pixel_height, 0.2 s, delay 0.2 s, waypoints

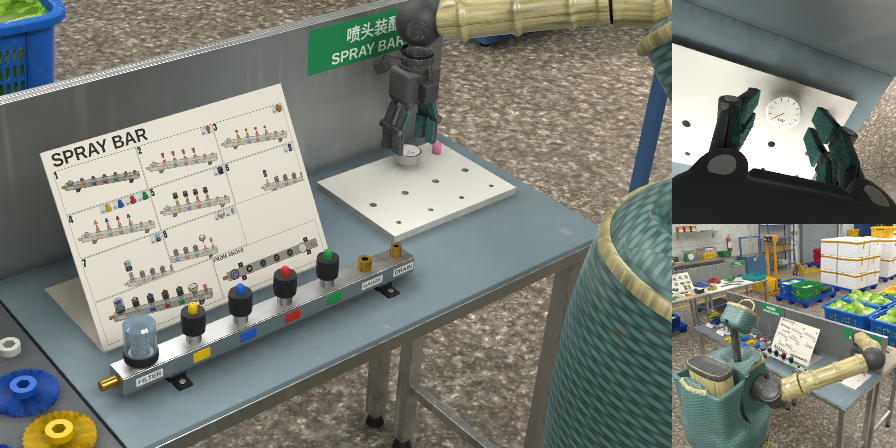R 180 981 1852, 0 100 1, 78 0 62, 69. Base. Camera 1050, 2 54 84, 100 -4 0

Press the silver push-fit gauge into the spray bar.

R407149043 B500500500
